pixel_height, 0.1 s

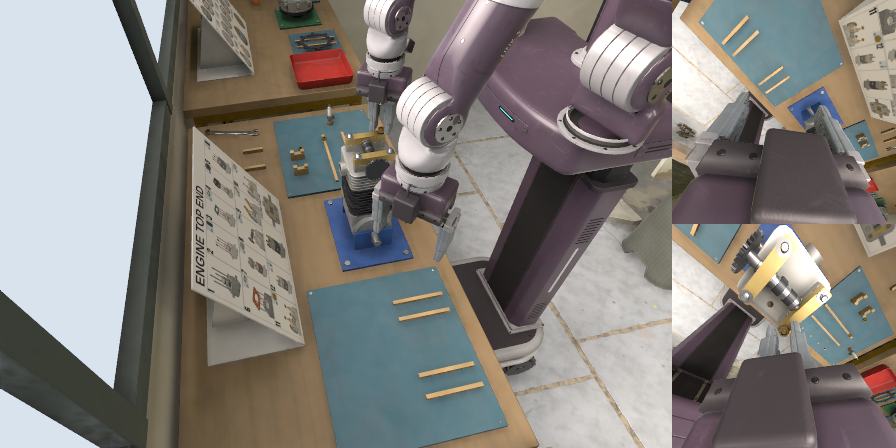R 82 514 724, 1 100 0, -93 1 37, 20. L 104 505 419, 0 100 0, -83 0 56, 94. Base. Camera 787, -2 75 66, 100 2 0

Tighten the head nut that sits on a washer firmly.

R380124273500447500500 B500500500
